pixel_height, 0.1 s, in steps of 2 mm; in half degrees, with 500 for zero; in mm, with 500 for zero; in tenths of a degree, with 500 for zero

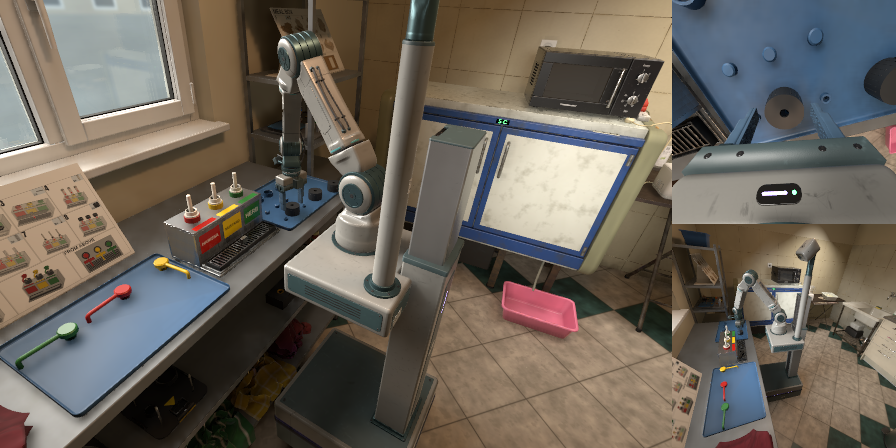R -135 638 1173, 0 100 -1, 67 1 74, 74. Base. Camera 1483, 2 52 85, 100 -5 0

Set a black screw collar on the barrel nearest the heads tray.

R291206415500500500500 B500500500
